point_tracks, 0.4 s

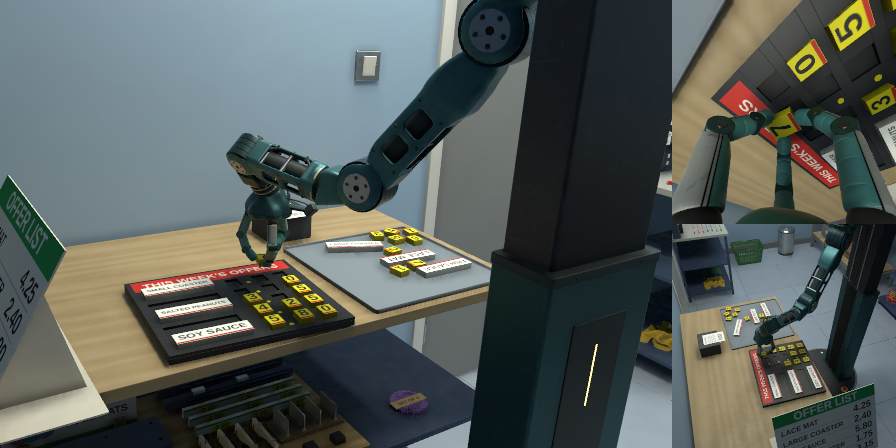R -154 69 1437, -12 94 32, -64 17 -75, 29, tips 0 -23 152, 19 11 152, -20 11 152. Base. Camera 1377, 5 -95 -32
0: (267.8, 201.9, 1.398)
1: (271.1, 252.8, 1.455)
2: (254.6, 257.6, 1.419)
3: (0.000, -0.023, 0.152)
4: (0.019, 0.011, 0.152)
5: (-0.020, 0.011, 0.152)
base: (0.000, 0.000, 0.000)

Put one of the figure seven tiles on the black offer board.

0: (260.8, 210.0, 1.385)
1: (264.5, 261.5, 1.438)
2: (254.9, 266.2, 1.410)
3: (0.000, -0.012, 0.148)
4: (0.009, 0.005, 0.148)
5: (-0.007, -0.001, 0.145)
